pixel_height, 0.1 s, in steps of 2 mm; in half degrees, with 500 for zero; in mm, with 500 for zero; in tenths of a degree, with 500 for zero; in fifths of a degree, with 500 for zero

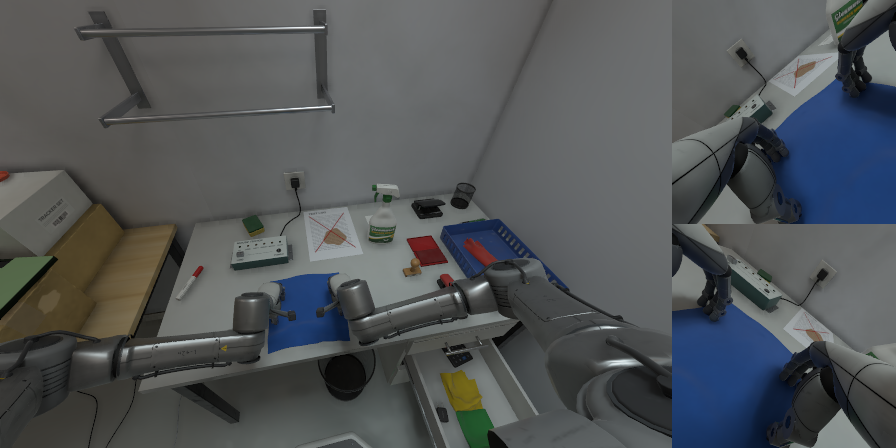R 3 727 410, 0 100 2, -25 -2 97, 61, tips 12 12 134, 25 90 135, 7 90 135, -11 90 131. L -181 727 383, -1 100 2, 5 2 -100, 62, tips 12 -12 134, 25 -89 136, 7 -90 136, -11 -90 131. Base. Head -11 43. Camera 1476, 0 68 73, 100 0 0

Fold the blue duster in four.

R336300373500500500499t500500500i500500500m500500500r500500500 L278308373500500500499t500500500i500500500m500500500r500500500 B500500500
